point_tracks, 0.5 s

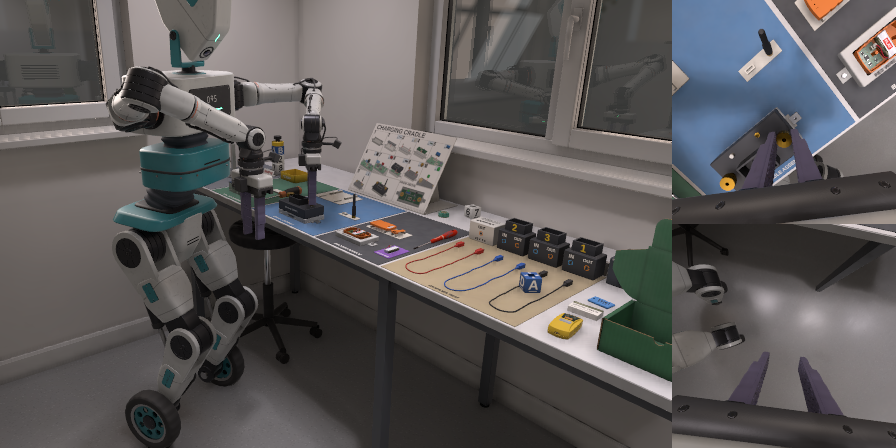R -224 22 1515, -1 95 33, 66 25 -70, 48. L -82 -82 1896, -1 95 32, 15 32 -94, 24. Base. Camera 614, 2 -95 -32
0: (251.2, 188.5, 1.476)
1: (245.9, 227.8, 1.539)
2: (259.9, 234.3, 1.491)
10: (311.0, 164.6, 1.857)
11: (311.7, 200.9, 1.875)
12: (310.3, 197.3, 1.916)
base: (0.000, 0.000, 0.000)

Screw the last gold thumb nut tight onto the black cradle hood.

0: (251.0, 188.5, 1.477)
1: (245.8, 227.8, 1.540)
2: (259.8, 234.3, 1.491)
10: (310.8, 164.6, 1.857)
11: (307.0, 199.7, 1.887)
12: (314.3, 198.4, 1.905)
